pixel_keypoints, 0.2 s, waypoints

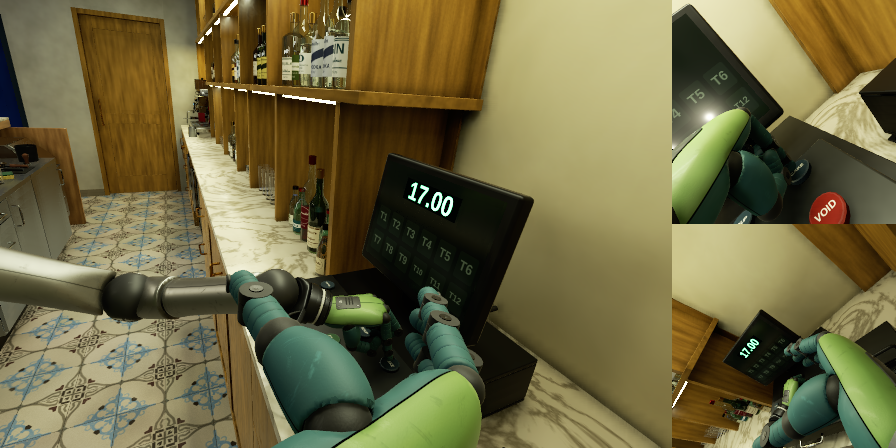R 5 45 203, -22 -34 91, 94 17 29, 96, tips 15 -12 123, 21 106 124, 4 106 125, -13 107 122, -28 104 102. L 90 222 588, 49 81 34, -87 47 13, 0, tips 21 -44 80, 18 -46 124, 6 -44 75, -10 -40 66, -22 -39 60. Camera 1476, 6 -93 -36

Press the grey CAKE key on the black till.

R610907500 L510589513537669515547662517t500500500i500499501m500500501r500500500l500500500
